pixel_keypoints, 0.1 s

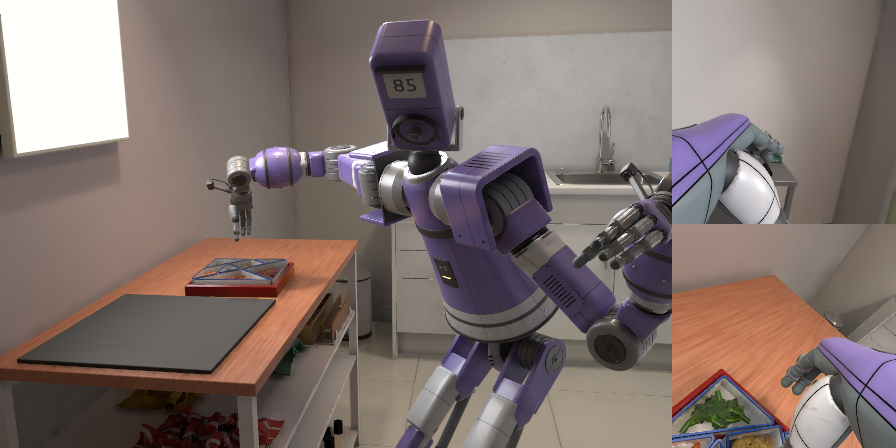R -293 30 2014, 0 99 16, -6 -16 99, 77, tips 15 1 125, 21 93 126, 4 93 125, -13 90 123. L 345 41 909, -81 58 -3, 12 22 97, 96, tips 15 12 123, 21 -106 124, 4 -106 125, -13 -107 122. Base. Camera 550, -3 -98 -20

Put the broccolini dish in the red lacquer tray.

R411452480411518474414508485t500486498i500513498m500514500r500513499 L822467500 B500500500
